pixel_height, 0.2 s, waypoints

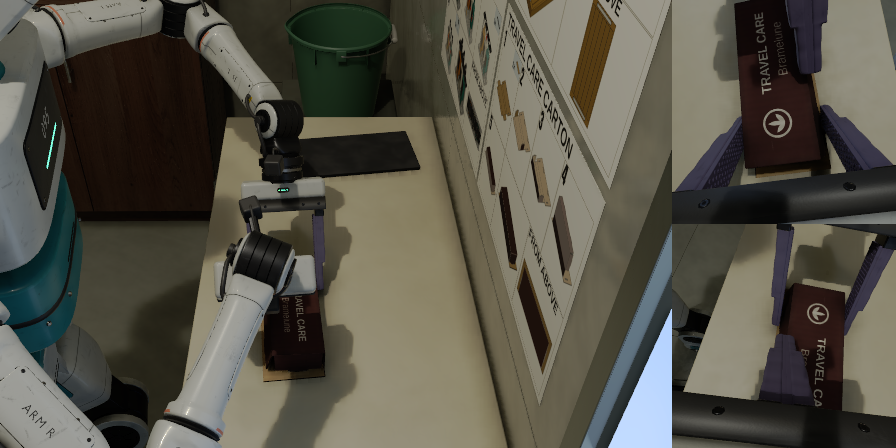R -94 795 764, -7 81 58, 99 0 12, 0. L -65 832 823, 6 84 -54, -99 0 -11, 87. Base. Camera 853, 1 65 76, 100 -1 0

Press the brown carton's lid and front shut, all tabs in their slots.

R266293058500500500501 L287282023500500500498 B500500500
